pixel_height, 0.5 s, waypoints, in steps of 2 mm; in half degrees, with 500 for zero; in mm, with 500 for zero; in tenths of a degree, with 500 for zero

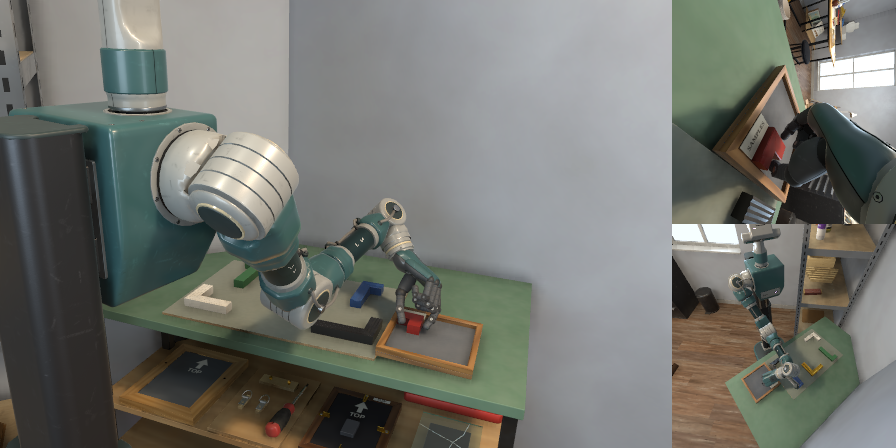R 178 540 974, -21 82 -54, 95 4 -32, 21, tips 15 22 124, 15 72 125, 6 44 74, -10 40 66, -22 39 59. Base. Camera 1428, 1 33 94, 100 -3 0

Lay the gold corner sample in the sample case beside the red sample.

R406299462511486498501t500499500i500501500m500499500r500500499l500500500 B499500500
